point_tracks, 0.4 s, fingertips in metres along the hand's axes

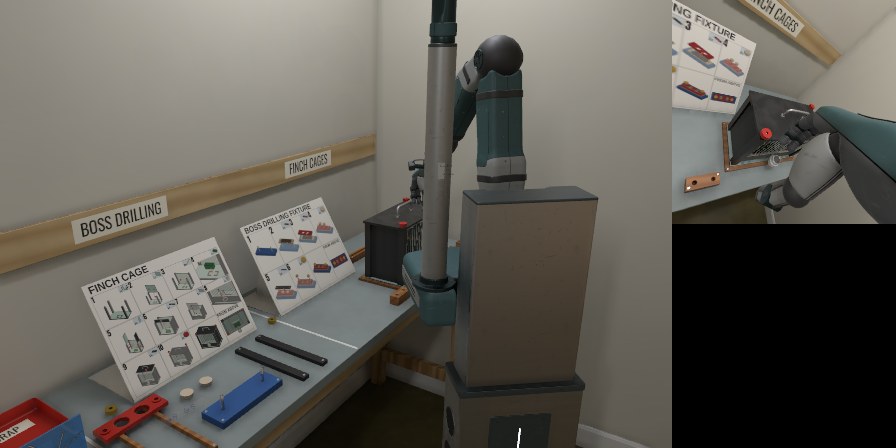R 256 -62 1675, -1 95 33, -18 -32 93, 62, tips 15 8 124, 21 85 125, 4 85 125. Base. Camera 798, -2 -95 -31
0: (421.2, 164.1, 1.636)
1: (423.3, 206.6, 1.637)
2: (414.5, 198.8, 1.714)
3 thumb: (0.015, 0.008, 0.124)
4 index: (0.021, 0.085, 0.125)
5 middle: (0.004, 0.085, 0.125)
base: (0.000, 0.000, 0.000)

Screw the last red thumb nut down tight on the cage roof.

0: (422.9, 161.7, 1.620)
1: (426.7, 204.4, 1.619)
2: (416.8, 197.3, 1.696)
4 index: (0.021, 0.086, 0.125)
5 middle: (0.004, 0.086, 0.125)
